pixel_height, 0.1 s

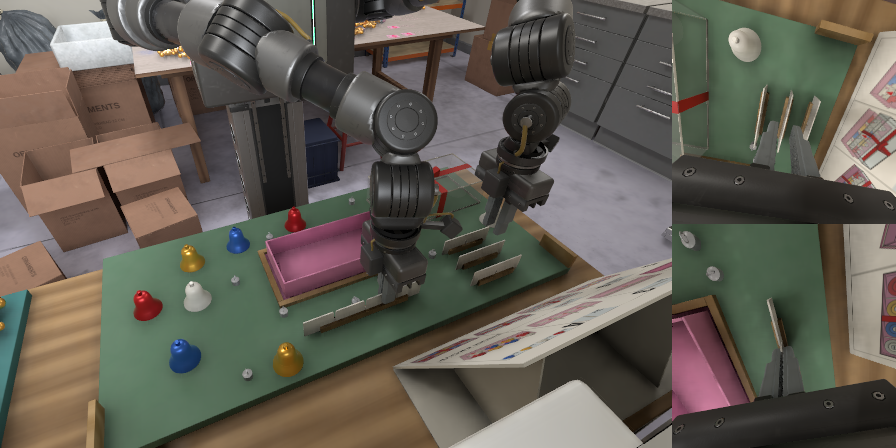R 82 489 390, 0 100 0, 40 0 -92, 2. L 280 434 502, 0 100 0, 40 0 -91, 17. Base. Camera 540, 0 66 75, 100 0 0

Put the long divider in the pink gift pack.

R385291054500500500499 L494223106 B500500500
